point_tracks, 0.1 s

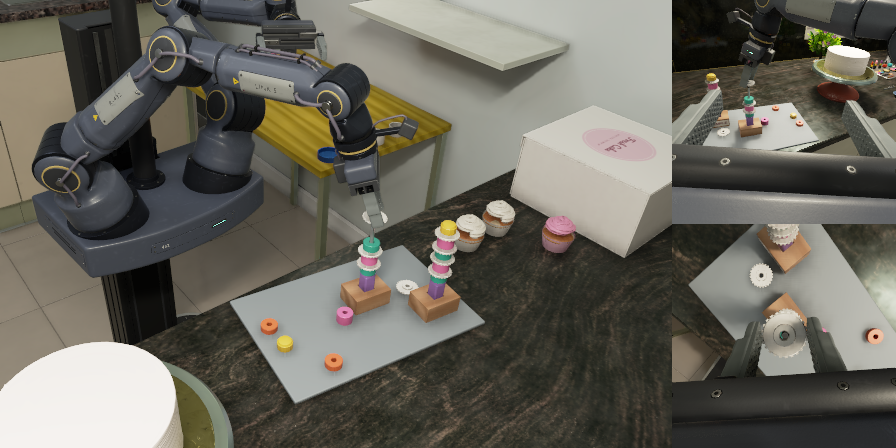R 69 -20 1051, 27 80 54, -5 57 -82, 41. L -85 -343 1246, 17 63 -76, -98 6 -17, 110. Camera 786, 6 -82 -57
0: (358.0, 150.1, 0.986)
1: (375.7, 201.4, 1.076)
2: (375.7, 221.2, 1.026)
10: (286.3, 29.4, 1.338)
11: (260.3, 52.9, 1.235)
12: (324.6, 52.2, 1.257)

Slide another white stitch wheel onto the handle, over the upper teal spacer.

0: (360.5, 152.9, 0.988)
1: (375.9, 205.8, 1.074)
2: (375.9, 222.5, 1.032)
